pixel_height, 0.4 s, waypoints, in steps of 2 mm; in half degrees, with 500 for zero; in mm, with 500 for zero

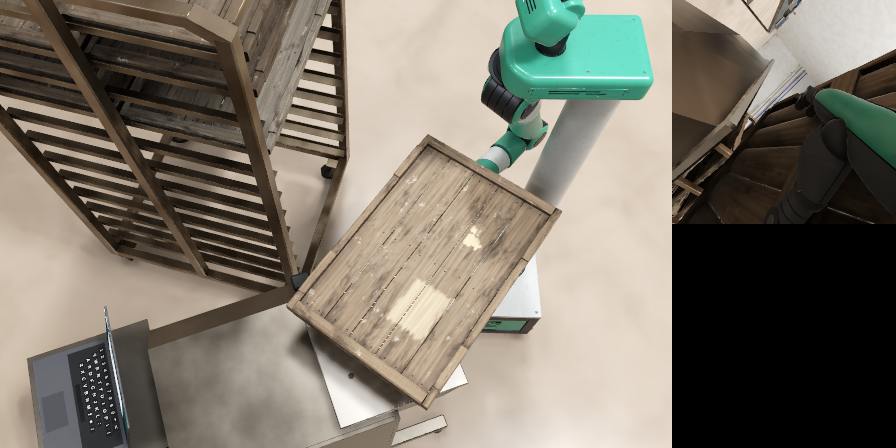R 161 1648 627, -75 -27 -60, 62 2 -78, 119, tips 21 -45 129, 30 160 130, 4 160 131. Camera 2758, -3 90 43, 100 4 0

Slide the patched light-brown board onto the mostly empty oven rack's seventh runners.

R414276554502511499499t494502501i500500500m494497502
